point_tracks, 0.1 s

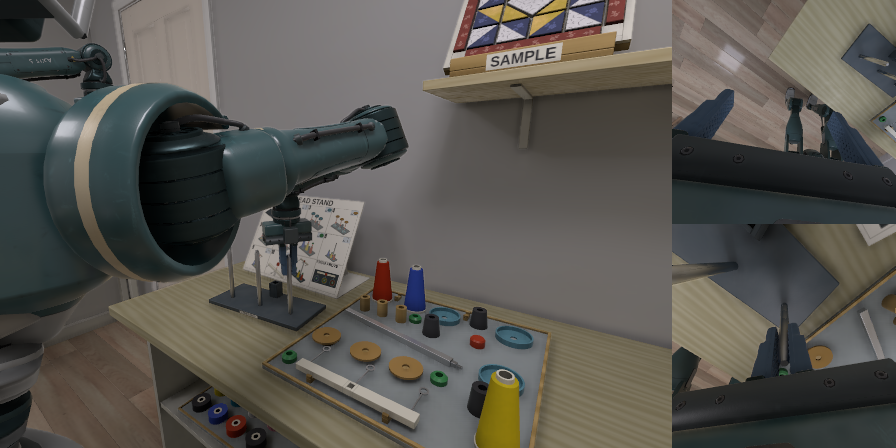R -117 111 800, 0 97 23, 93 -9 36, 12. L -582 -193 828, 1 98 22, 98 3 -19, 110. Base. Camera 1217, -1 -98 -22
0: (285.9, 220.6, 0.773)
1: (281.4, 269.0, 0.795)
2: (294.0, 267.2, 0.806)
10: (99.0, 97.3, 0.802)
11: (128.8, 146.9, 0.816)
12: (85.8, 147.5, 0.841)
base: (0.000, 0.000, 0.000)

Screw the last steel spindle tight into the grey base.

0: (286.4, 221.3, 0.771)
1: (284.1, 268.8, 0.799)
2: (292.1, 269.1, 0.797)
10: (99.2, 97.1, 0.801)
11: (128.9, 146.7, 0.815)
12: (85.9, 147.3, 0.840)
